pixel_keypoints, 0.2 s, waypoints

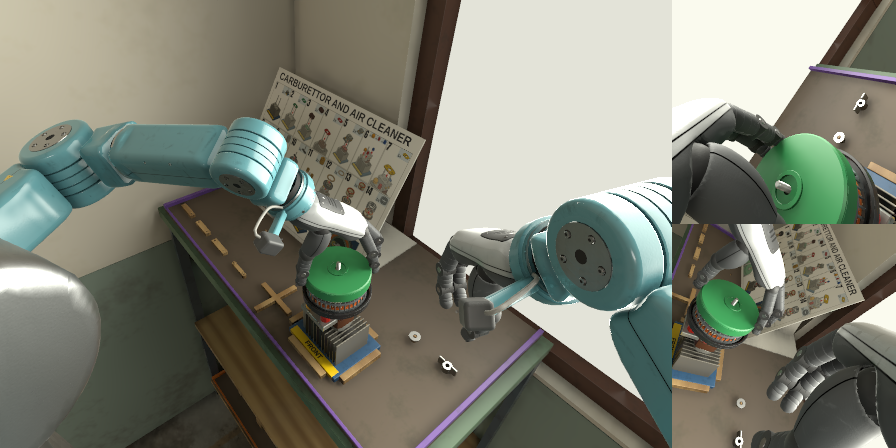R 133 94 448, -4 77 64, -16 -64 75, 27, tips 15 26 124, 24 68 125, 6 68 125. L 1 66 607, -4 75 66, -94 19 -28, 92, tips 15 5 124, 24 -102 125, 6 -102 125. Base. Camera 620, 4 -77 -64

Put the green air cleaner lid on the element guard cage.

R654502502634660497615603505t500500500i501501500m500501500 L504468499461580498537554500t500501500i500498500m500498500 B500500500
